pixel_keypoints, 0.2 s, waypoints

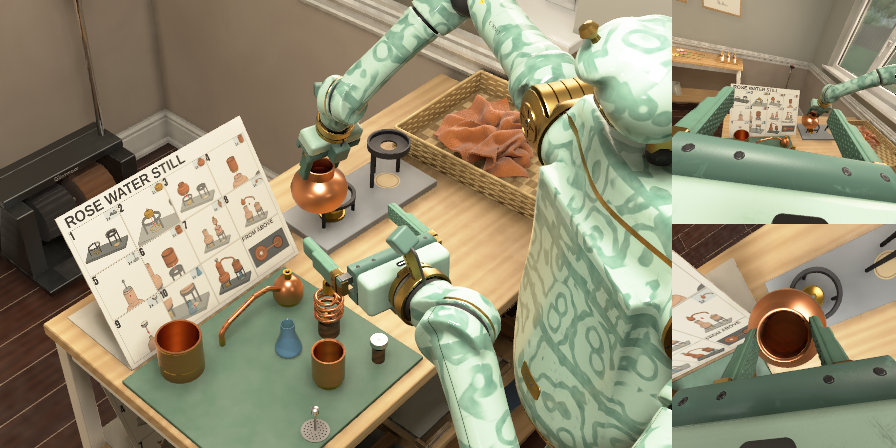R -32 -109 1875, -21 51 84, 84 -34 42, 57. L 23 9 1190, -51 -50 70, 86 -35 38, 110. Base. Camera 1319, 0 -76 -65

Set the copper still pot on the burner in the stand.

R504341520476403521505388518 L573589500562481500471537500 B500500500
